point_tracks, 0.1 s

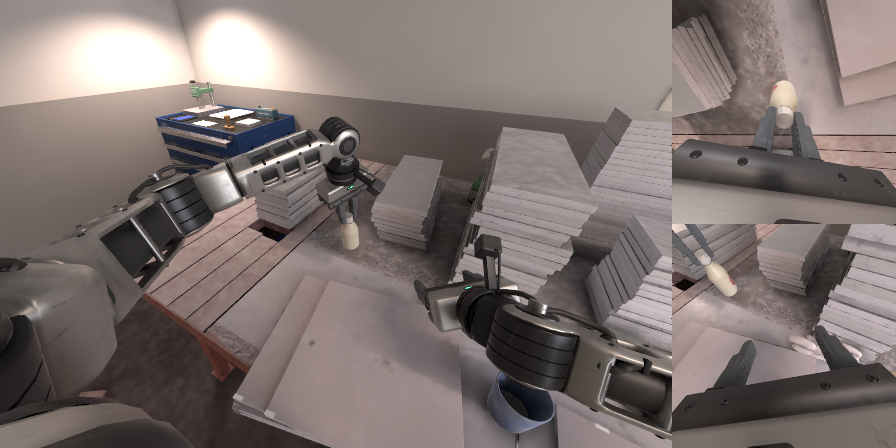R 191 104 456, 3 -6 100, 98 -21 -4, 78. L 28 -20 623, 11 65 75, -81 50 -31, 21. Base. Head 30 35. Camera 1334, 0 -82 -58
0: (478.3, 307.5, 0.336)
1: (415.4, 286.8, 0.458)
2: (470.0, 275.7, 0.454)
10: (342.2, 175.7, 0.532)
11: (339.8, 218.8, 0.616)
12: (353.4, 210.5, 0.629)
base: (0.000, 0.000, 0.000)
head: (0.530, 0.617)

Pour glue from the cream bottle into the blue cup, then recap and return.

0: (529.0, 319.9, 0.302)
1: (448.8, 302.1, 0.424)
2: (509.8, 296.4, 0.418)
10: (344.1, 175.1, 0.546)
11: (342.3, 216.7, 0.629)
12: (347.3, 211.9, 0.639)
